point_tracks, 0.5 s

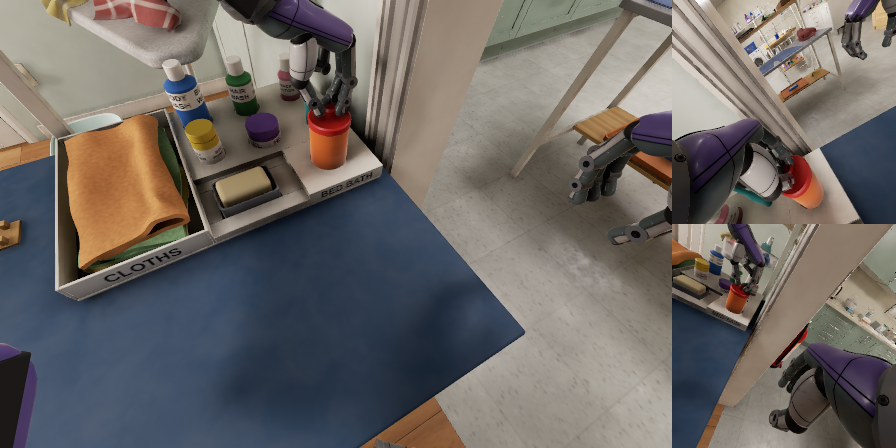R 264 -13 291, 0 56 83, -22 -81 54, 34, tips 15 22 124, 21 71 126, 4 71 125, -12 72 122. L -15 -156 389, 1 57 82, -84 46 -30, 4, tips 17 -38 122, 26 -63 127, 6 -51 124, -10 -43 55. Base. Head 8 56. Camera 356, 0 -56 -83
0: (742.7, 100.6, 0.191)
1: (623.3, 232.9, 0.276)
2: (584.3, 189.9, 0.305)
3: (0.015, 0.022, 0.124)
4: (0.021, 0.071, 0.126)
5: (0.004, 0.071, 0.125)
6: (-0.012, 0.072, 0.122)
10: (318.3, -4.7, 0.290)
11: (316.0, 107.6, 0.386)
12: (331.3, 101.6, 0.393)
13: (0.017, -0.038, 0.122)
14: (0.026, -0.063, 0.127)
15: (0.006, -0.051, 0.124)
16: (-0.010, -0.043, 0.055)
base: (0.000, 0.000, 0.000)
head: (0.138, 0.978)

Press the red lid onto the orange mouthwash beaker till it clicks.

0: (742.7, 100.6, 0.191)
1: (623.2, 233.0, 0.276)
2: (584.3, 189.9, 0.305)
3: (0.015, 0.022, 0.125)
5: (0.004, 0.072, 0.126)
6: (-0.012, 0.071, 0.122)
10: (308.4, -1.6, 0.296)
11: (314.5, 109.4, 0.390)
12: (327.2, 103.9, 0.396)
13: (0.015, -0.054, 0.117)
14: (0.020, -0.037, 0.116)
15: (0.007, -0.053, 0.125)
head: (0.138, 0.975)
